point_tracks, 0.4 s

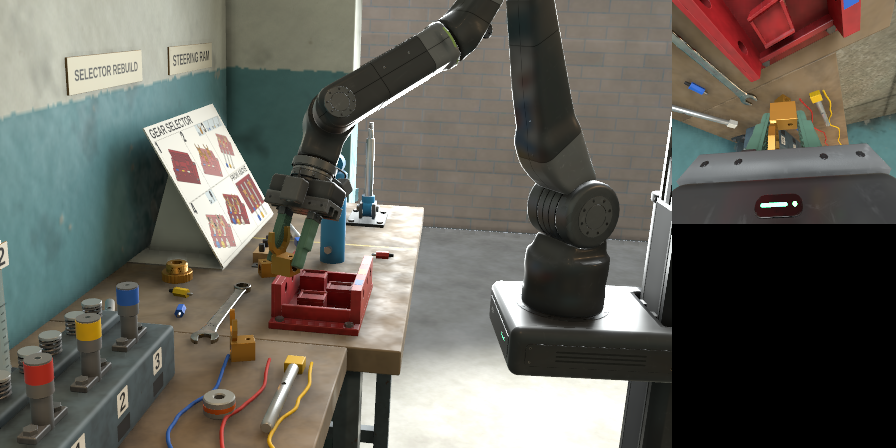R -74 50 1138, -28 94 -19, 85 16 -49, 34. Base. Camera 477, 3 -96 -27
0: (308.9, 181.6, 1.160)
1: (271.0, 253.1, 1.151)
2: (300.7, 259.5, 1.124)
base: (0.000, 0.000, 0.000)

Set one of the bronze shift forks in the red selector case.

0: (316.1, 179.3, 1.231)
1: (301.5, 251.1, 1.202)
2: (314.3, 252.0, 1.199)
